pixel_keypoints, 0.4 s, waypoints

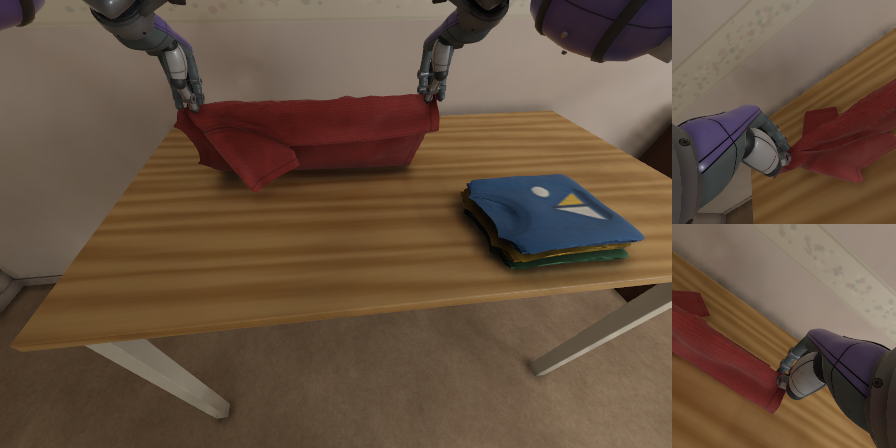R 176 -240 492, 0 71 71, -12 -70 70, 0, tips 17 46 121, 21 59 125, 3 54 123, -12 52 122. L -250 -208 458, 0 71 71, 11 70 -70, 0, tips 15 -45 121, 20 -60 125, 5 -60 125, -12 -54 122. Base. Head -6 45. Camera 375, 0 -71 -71

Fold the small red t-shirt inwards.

R612181495594306496590300496t504530481i499475489m502492496r500500500 L325187496355321497358314497t505470481i500525489m500512494r500500500
